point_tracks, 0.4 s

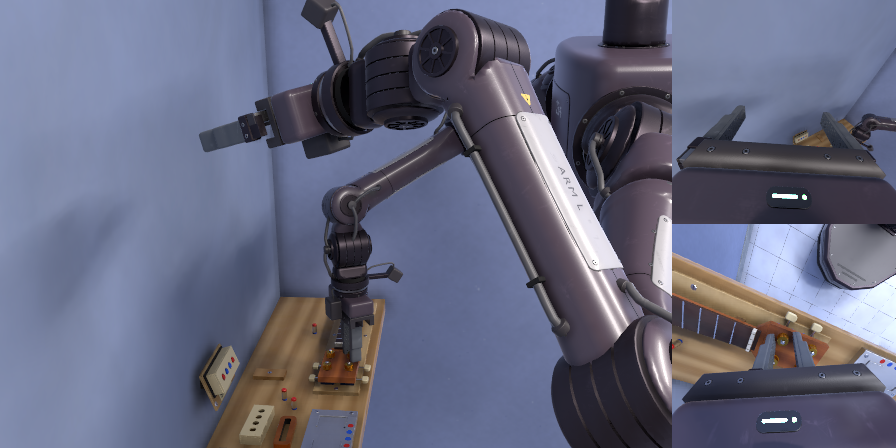R 30 239 1490, 3 95 31, 36 28 -89, 25. L -86 -103 841, -70 10 70, 65 -30 69, 110. Base. Camera 1592, -3 -95 -31
0: (349.3, 291.1, 1.452)
1: (346.4, 345.0, 1.510)
2: (355.5, 355.2, 1.469)
10: (333.0, 102.9, 0.757)
11: (296.0, 113.7, 0.886)
12: (207.0, 140.3, 0.796)
base: (0.000, 0.000, 0.000)

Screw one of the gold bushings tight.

0: (349.5, 290.8, 1.452)
1: (339.2, 348.6, 1.495)
2: (362.7, 350.7, 1.484)
10: (333.2, 103.3, 0.757)
11: (296.1, 114.0, 0.886)
12: (207.1, 140.5, 0.796)
